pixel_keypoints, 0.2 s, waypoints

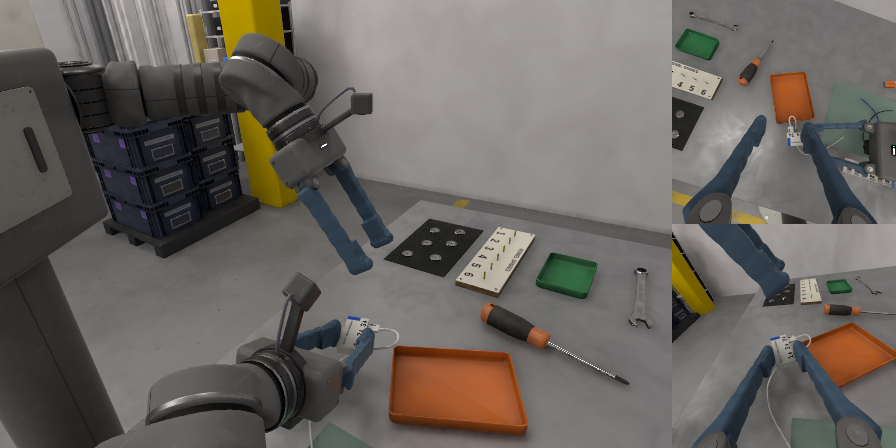R 15 145 540, 44 -2 90, 89 13 -44, 30. L 42 30 554, 53 83 14, -45 42 -79, 55. Camera 458, -8 -89 -44

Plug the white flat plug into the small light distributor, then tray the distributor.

R526714511543661508572671521 L483406516523540508546501506
